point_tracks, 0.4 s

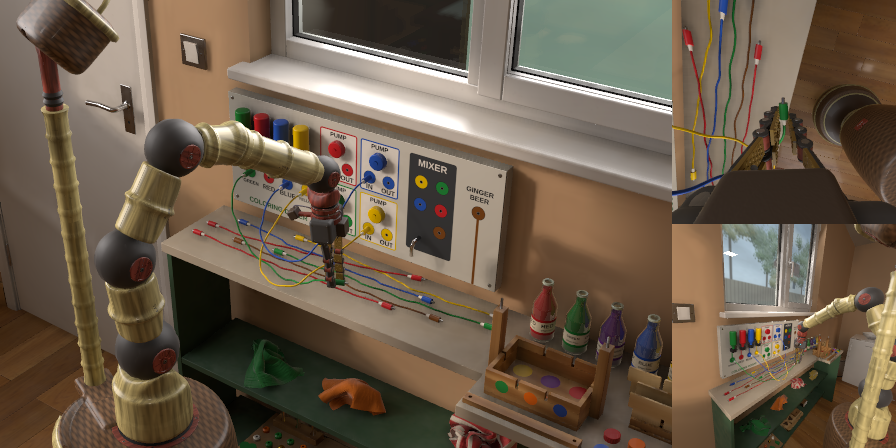R -7 125 2287, 9 84 53, -33 53 -78, 13. Base. Camera 1346, 0 -87 -50
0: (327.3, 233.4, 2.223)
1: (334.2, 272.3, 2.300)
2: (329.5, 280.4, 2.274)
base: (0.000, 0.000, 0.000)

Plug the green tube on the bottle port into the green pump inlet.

0: (305.1, 224.0, 2.221)
1: (313.3, 260.9, 2.304)
2: (312.4, 269.2, 2.279)
base: (0.000, 0.000, -0.001)
